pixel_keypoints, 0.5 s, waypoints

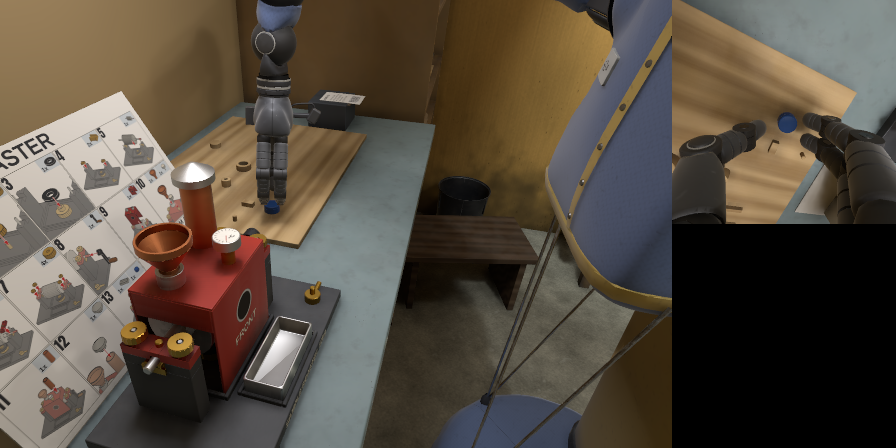R -122 -71 901, -6 91 42, 8 42 -90, 46, tips 0 -35 177, 15 33 178, -15 33 178. Camera 1293, 3 -84 -55

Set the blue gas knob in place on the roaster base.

R432363488435443495435463504t500500500i500500500m500500500
